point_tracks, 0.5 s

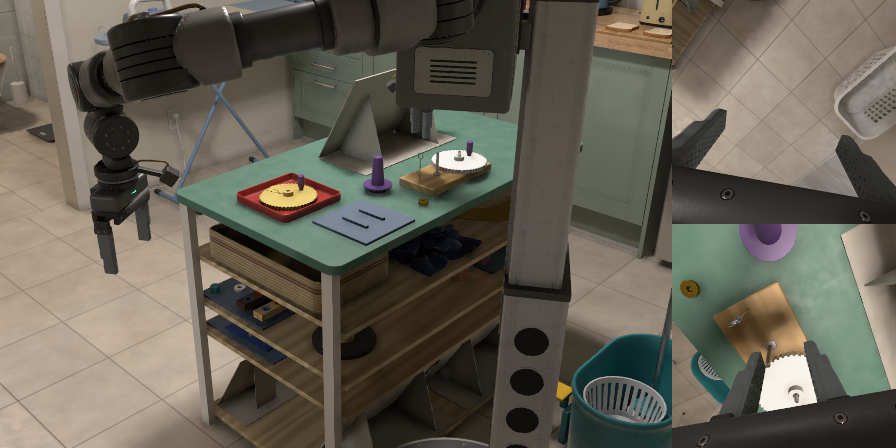R 225 -248 2095, 2 90 44, -51 -38 78, 40. L -348 42 1317, 1 90 44, -23 43 -87, 110. Base. Camera 846, -1 -90 -44
0: (421.1, 86.0, 2.042)
1: (426.4, 133.1, 2.071)
2: (413.0, 126.7, 2.118)
10: (117.8, 182.1, 1.265)
11: (108.5, 266.8, 1.261)
12: (144.5, 231.2, 1.374)
base: (0.000, 0.000, 0.000)

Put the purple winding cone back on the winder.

0: (383.9, 96.6, 2.003)
1: (390.0, 144.5, 2.033)
2: (376.7, 137.9, 2.079)
10: (117.8, 182.0, 1.265)
11: (108.6, 266.6, 1.261)
12: (144.5, 231.1, 1.374)
